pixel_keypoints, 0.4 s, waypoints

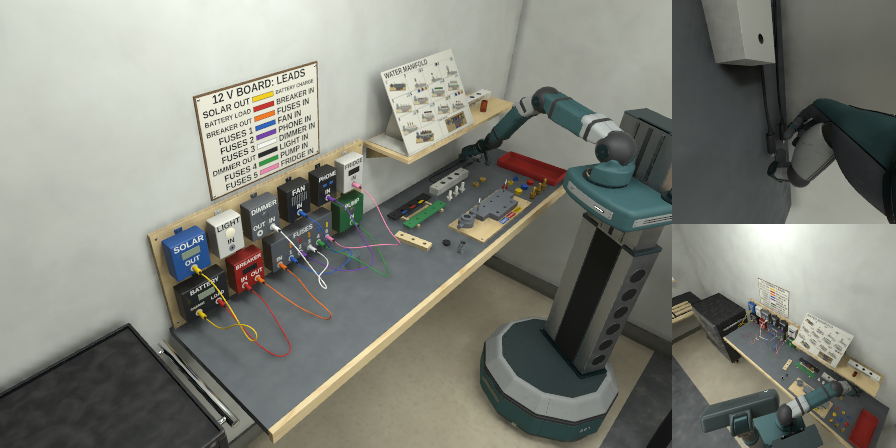R 654 -308 2346, 33 33 88, -88 -22 42, 10, tips 17 29 106, 18 64 107, 7 44 74. Base. Camera 1951, 0 -82 -57

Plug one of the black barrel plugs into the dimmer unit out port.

R630393506633410507630410504t500500500i500500501m500500501 B500500500
